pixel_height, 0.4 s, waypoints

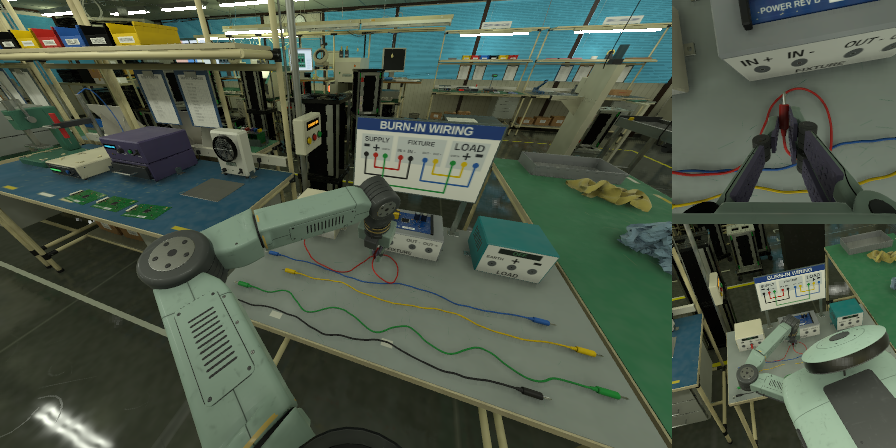R 120 457 493, 13 93 34, 88 5 -47, 12. Base. Camera 518, 0 58 81, 100 0 0

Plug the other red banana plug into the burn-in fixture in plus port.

R371248049499481499488 B500500500
